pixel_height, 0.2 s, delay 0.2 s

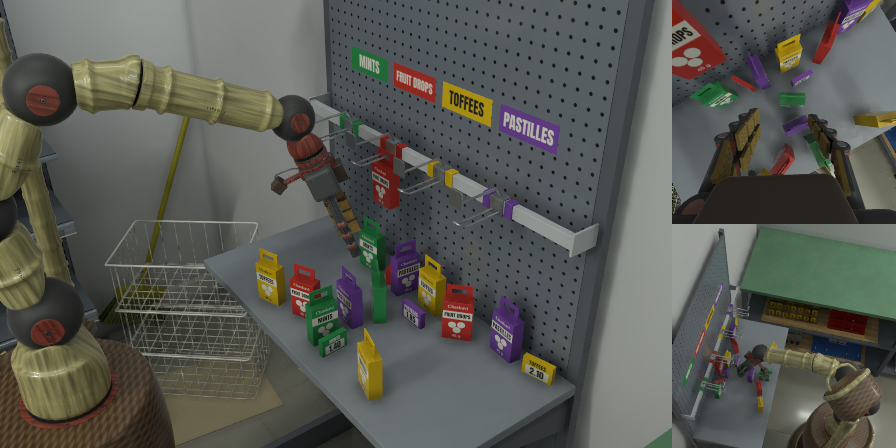R 2 738 1207, 35 93 4, 13 0 -99, 73. Base. Camera 924, -2 51 86, 100 4 0

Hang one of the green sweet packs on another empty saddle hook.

R358251159500508501500 B500500500
